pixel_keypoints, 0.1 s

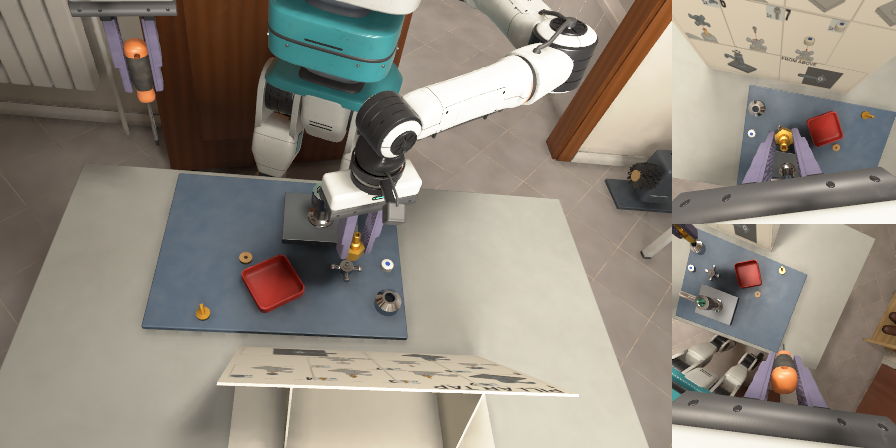R -293 -218 747, -12 60 79, -97 11 -23, 32. L 29 36 784, -12 59 80, -94 20 -29, 29. Base. Camera 811, 12 -59 -79

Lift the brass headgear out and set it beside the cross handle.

R291174500315284495300286505 L529496531511561534522561519
